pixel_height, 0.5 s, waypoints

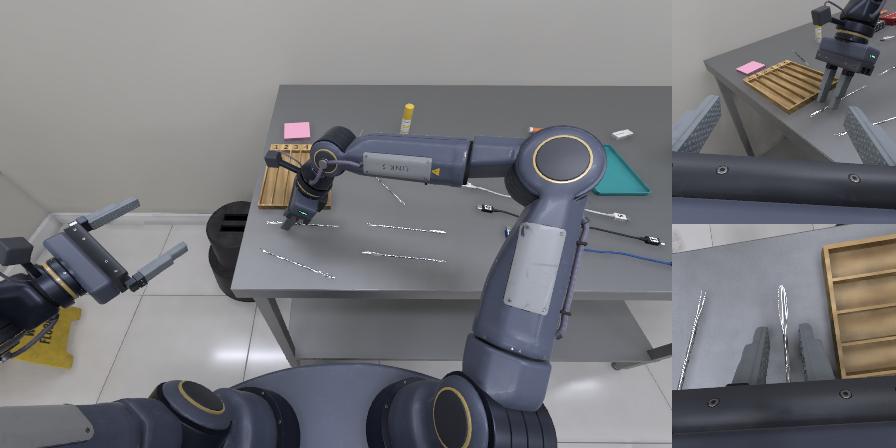R -109 521 411, -48 88 3, 7 0 100, 26. L -297 385 287, 58 15 80, 77 24 -60, 110. Camera 541, 0 80 61, 100 0 0

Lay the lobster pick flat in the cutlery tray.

R287219016500500500500 L153226156500500500500
